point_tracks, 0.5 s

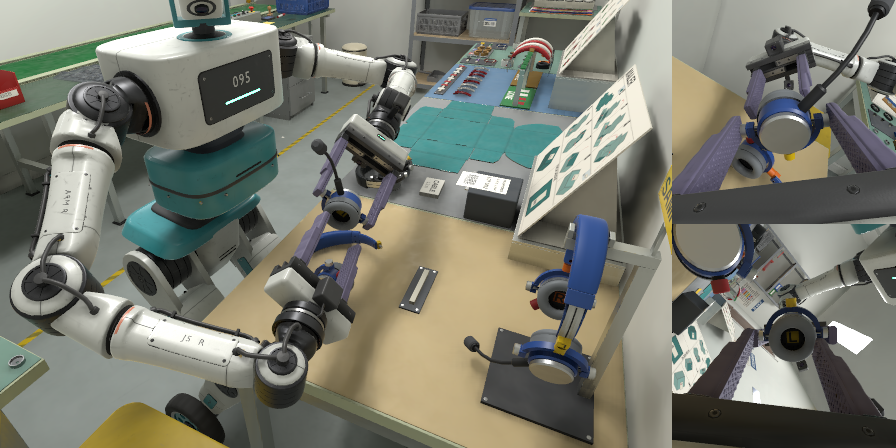R 3 21 725, 27 -63 73, -66 -68 -34, 68. L 16 -32 761, -37 79 -49, -81 -53 -25, 95. Base. Camera 592, -1 -83 -56
0: (314.5, 289.8, 0.637)
1: (354.1, 253.2, 0.740)
2: (318.8, 217.3, 0.710)
10: (367.8, 154.5, 0.820)
11: (317.0, 185.9, 0.747)
12: (371.0, 222.4, 0.776)
base: (0.000, 0.000, 0.000)

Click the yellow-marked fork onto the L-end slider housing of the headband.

0: (324.3, 242.9, 0.661)
1: (351.6, 242.0, 0.776)
2: (345.8, 212.9, 0.769)
10: (397.6, 115.1, 0.846)
11: (364.5, 154.7, 0.782)
12: (396.9, 176.4, 0.810)
